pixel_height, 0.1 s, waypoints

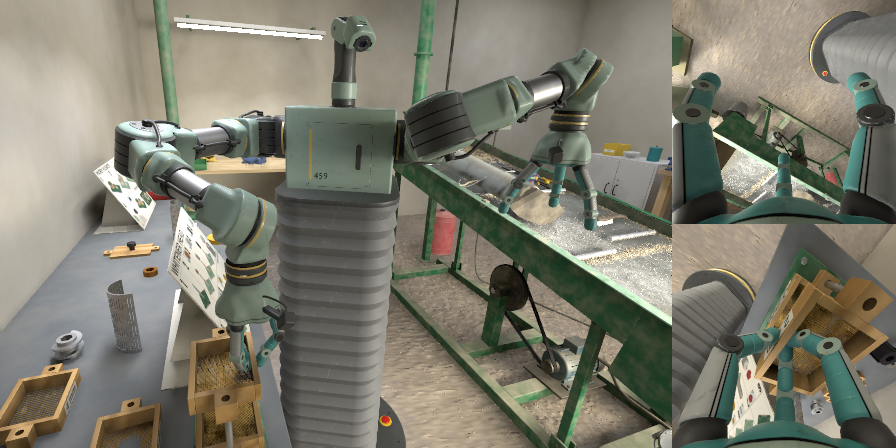R -126 406 481, -1 100 -2, -95 -1 -32, 3, tips 0 -13 146, 5 5 144, -5 6 144. L 418 192 673, 0 100 0, -99 0 11, 142, tips 0 82 147, 71 -41 147, -71 -41 147. Base. Camera 572, 1 33 94, 100 -3 0

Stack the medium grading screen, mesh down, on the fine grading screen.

R250372141501500500518t500525485i475483477m525484478 L547209381500500500500 B500500500
